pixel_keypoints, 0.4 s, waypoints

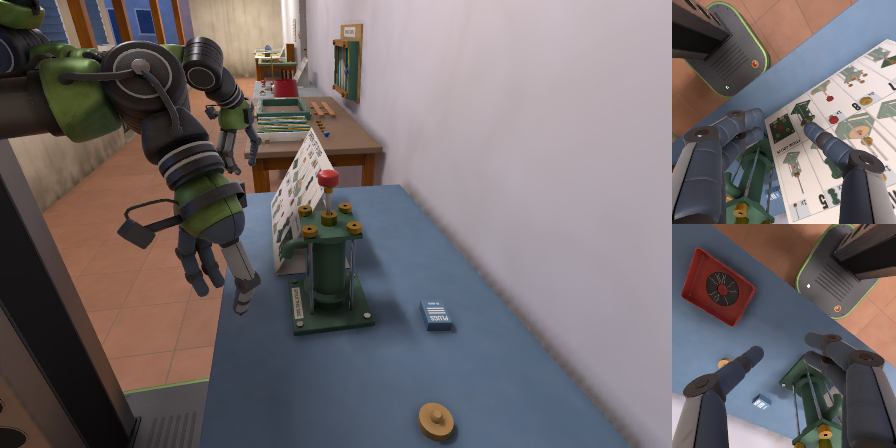R -138 83 426, -1 87 49, -77 -32 55, 44, tips 0 -31 145, 12 30 147, -12 30 147. L -225 -145 836, -1 87 49, 49 -42 76, 44, tips 0 31 145, 12 -30 147, -12 -30 146. Base. Camera 1259, 1 -87 -49

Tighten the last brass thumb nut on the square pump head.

R370471497404621492371585499t500500500i500500500m500500500 L400333501416404504396416497t500499500i500500500m500500500 B500500500
